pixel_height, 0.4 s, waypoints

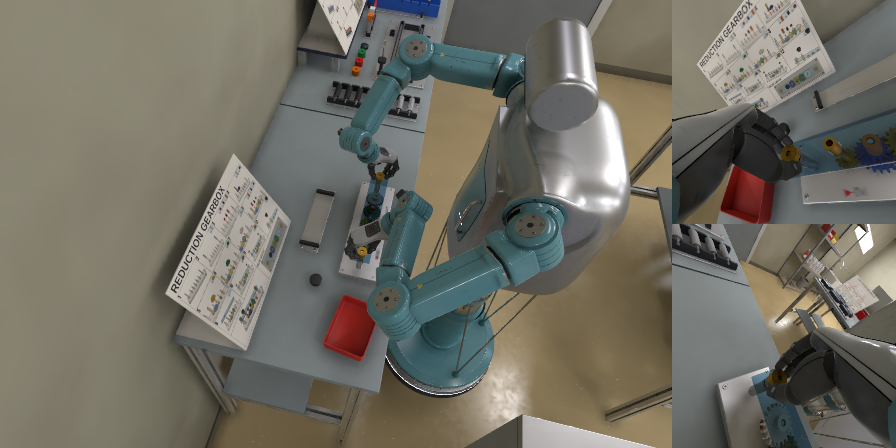R 189 1075 923, 0 100 0, 93 0 37, 22, tips 15 29 125, 21 66 126, 4 65 126. L 127 1077 649, 0 100 0, 98 0 18, 24, tips 15 -27 125, 21 -66 126, 4 -65 125. Base. Camera 1180, 4 82 56, 100 -5 0

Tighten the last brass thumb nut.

R379174104500533500483t501512497i499492498m501497500 L361250103500533500494t500498499i500507499m500504499
